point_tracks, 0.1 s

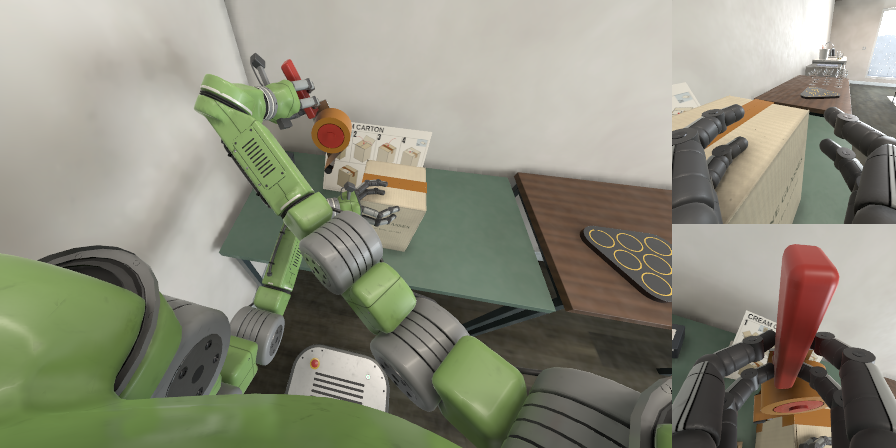R -78 -313 570, 42 -46 78, 83 -16 -54, 15, tips 19 -13 145, 18 18 147, -18 16 147, -18 -15 145. L 151 -69 656, 97 -16 16, 22 81 -54, 77, tips 18 46 147, 18 -46 146, -18 -46 147, -18 47 147. Base. Head 12 55. Camera 784, 0 -57 -82
0: (274.5, 102.1, 0.477)
1: (299.2, 103.2, 0.580)
2: (309.5, 97.0, 0.561)
3: (0.019, -0.013, 0.145)
4: (0.018, 0.018, 0.147)
5: (-0.018, 0.016, 0.147)
6: (-0.018, -0.015, 0.145)
10: (346.8, 205.4, 0.637)
11: (392.3, 212.4, 0.630)
12: (380.9, 187.5, 0.682)
13: (0.018, 0.046, 0.147)
14: (0.018, -0.046, 0.146)
15: (-0.018, -0.046, 0.147)
16: (-0.018, 0.047, 0.147)
base: (0.000, 0.000, 0.000)
head: (0.211, 0.962)

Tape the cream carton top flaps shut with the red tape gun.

0: (275.3, 102.2, 0.477)
1: (302.1, 102.0, 0.575)
2: (308.0, 98.4, 0.565)
3: (0.018, 0.013, 0.131)
4: (0.019, -0.028, 0.113)
5: (-0.017, -0.027, 0.116)
6: (-0.017, 0.026, 0.119)
10: (346.8, 206.6, 0.641)
11: (392.1, 213.7, 0.634)
12: (380.7, 189.2, 0.687)
15: (-0.018, -0.044, 0.146)
16: (-0.018, 0.046, 0.147)
